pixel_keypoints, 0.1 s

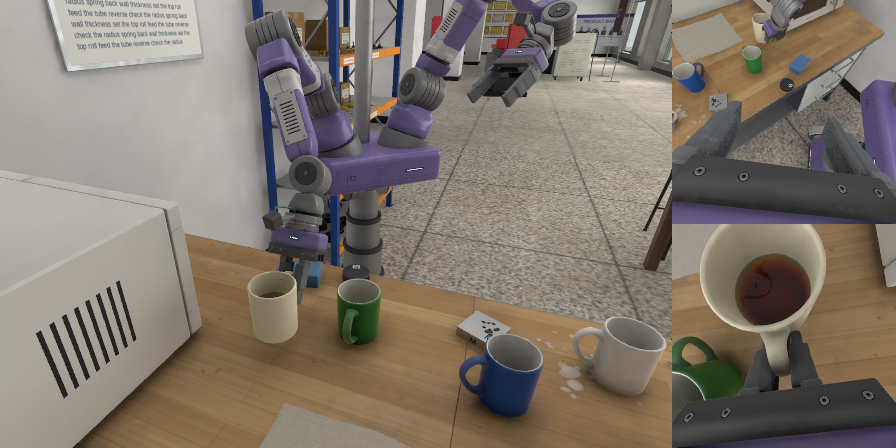R -85 133 734, -17 98 -3, -93 -16 32, 18. L 336 -277 872, -69 73 -4, -40 -33 85, 94. Camera 522, 0 -90 -44

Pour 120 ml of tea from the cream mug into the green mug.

R464509500458607503448603495 L689250500
